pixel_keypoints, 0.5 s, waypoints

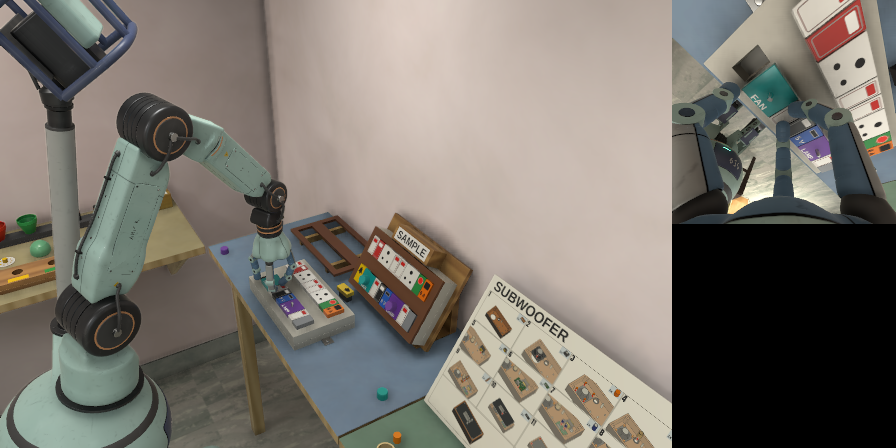R -149 147 1467, 4 86 51, 81 27 -52, 45, tips 0 -62 147, 14 6 144, -14 7 144. Base. Camera 1735, -2 -86 -51

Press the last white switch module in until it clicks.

R434520496428574497449588495t500500500i501510505m501506504 B500500500
